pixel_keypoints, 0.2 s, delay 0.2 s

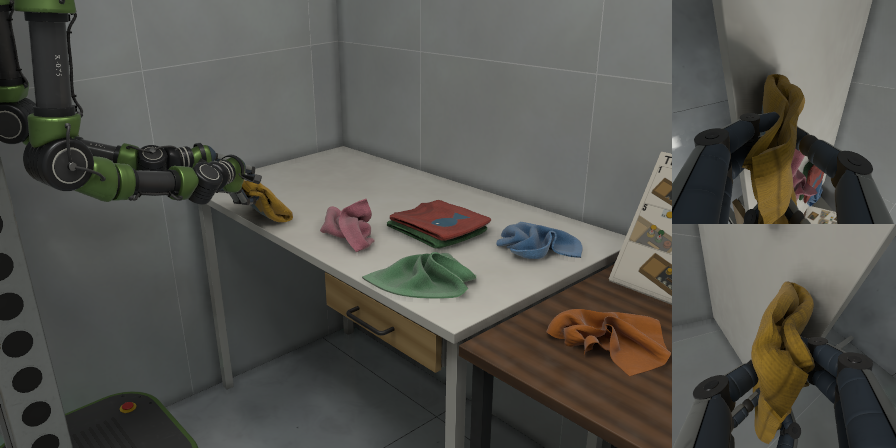R -220 -85 1770, 32 33 89, -22 94 -27, 6, tips 0 -11 144, 12 12 146, -12 11 145. L -283 -118 1856, 67 42 61, 52 -85 3, 3, tips 0 8 142, 12 -12 145, -12 -12 145. Base. Camera 1479, -5 -92 -38

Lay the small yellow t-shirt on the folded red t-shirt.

R396420499417443499416452500t500508497i500493497m500495498 L363400499398429499396436499t500483492i500514494m500515494
